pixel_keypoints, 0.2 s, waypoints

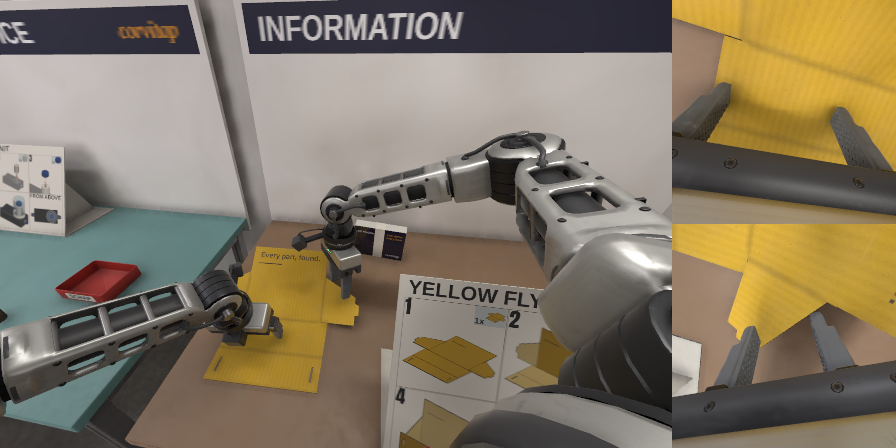R 9 142 581, 2 86 51, -40 -46 79, 51. L -179 236 542, 2 61 79, 100 2 -4, 100. Base. Camera 515, 0 -83 -56

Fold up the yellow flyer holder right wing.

R503531461504611467497580464 L400640518446665515389664511 B500500500
